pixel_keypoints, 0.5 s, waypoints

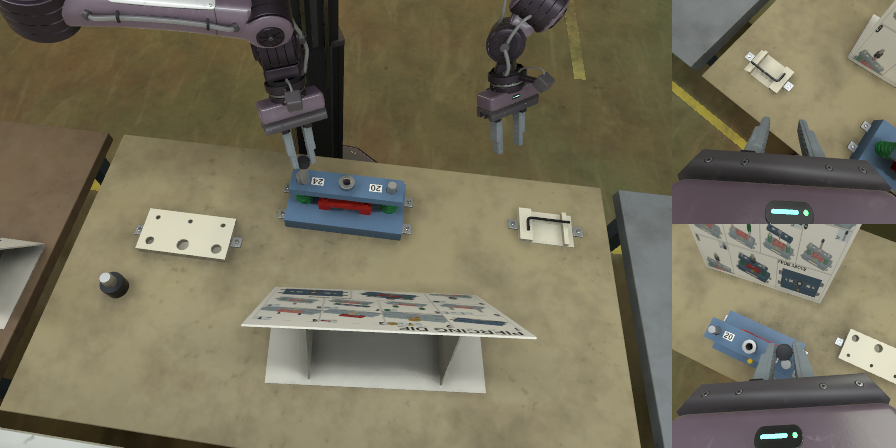R -61 -122 833, 16 78 60, -93 32 -17, 23. L 357 -168 932, 22 80 55, -90 39 -20, 40. Base. Camera 902, -1 -47 -89

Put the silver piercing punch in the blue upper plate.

R492311520514391522506399523 L669295500658386500681371500 B500500500
